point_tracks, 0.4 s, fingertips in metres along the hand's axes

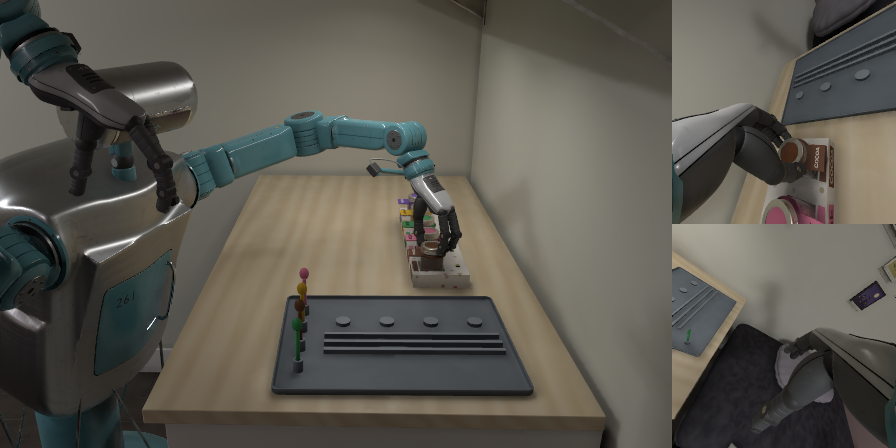R -232 -36 674, 0 93 36, 94 12 -32, 96, tips 15 -12 123, 21 106 124, 4 106 125. L 195 39 1256, 1 94 35, -62 -27 73, 39, tips 20 -20 125, 23 -74 125, 5 -73 125. Base. Camera 566, 0 -93 -36
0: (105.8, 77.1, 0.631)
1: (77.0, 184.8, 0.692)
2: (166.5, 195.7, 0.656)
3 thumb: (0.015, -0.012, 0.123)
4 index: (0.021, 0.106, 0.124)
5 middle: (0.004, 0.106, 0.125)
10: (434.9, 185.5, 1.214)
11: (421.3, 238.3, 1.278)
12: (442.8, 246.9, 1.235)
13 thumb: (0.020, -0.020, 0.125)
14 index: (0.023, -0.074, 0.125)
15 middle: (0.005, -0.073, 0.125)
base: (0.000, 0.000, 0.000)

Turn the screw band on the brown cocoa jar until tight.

0: (105.6, 77.1, 0.631)
1: (76.8, 184.8, 0.692)
2: (166.3, 195.7, 0.656)
10: (434.8, 185.3, 1.213)
11: (425.1, 238.9, 1.273)
12: (438.5, 246.0, 1.237)
13 thumb: (0.012, -0.040, 0.120)
14 index: (0.023, -0.064, 0.123)
15 middle: (0.006, -0.065, 0.122)
